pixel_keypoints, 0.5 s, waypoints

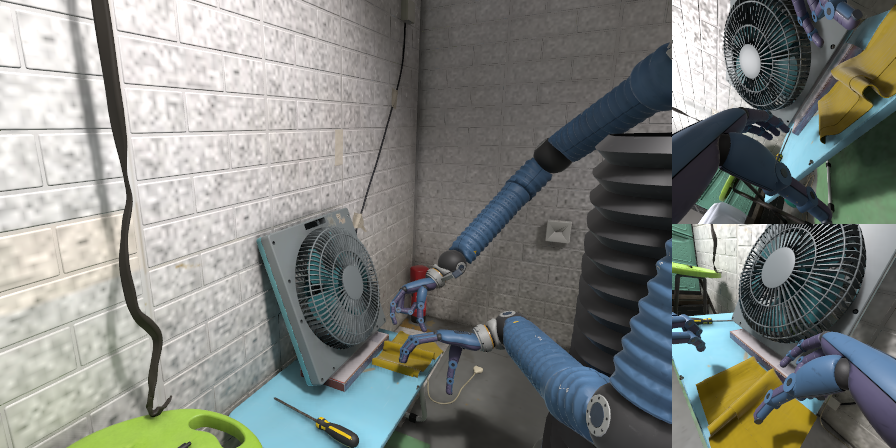R 215 291 1174, -23 91 -33, -97 -22 8, 46, tips 15 -2 143, 15 84 142, 7 35 81, -9 32 71. L 224 372 997, -57 82 0, 81 57 -13, 116, tips 23 28 138, 27 -101 143, 6 -111 142, -10 -112 137. Camera 915, -1 -97 -24

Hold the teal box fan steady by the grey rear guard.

R579588500584652500560643500t500500500i500500500m500499500r500500500 L616663500611747500567698500t501498500i498510500m500500500r500500500
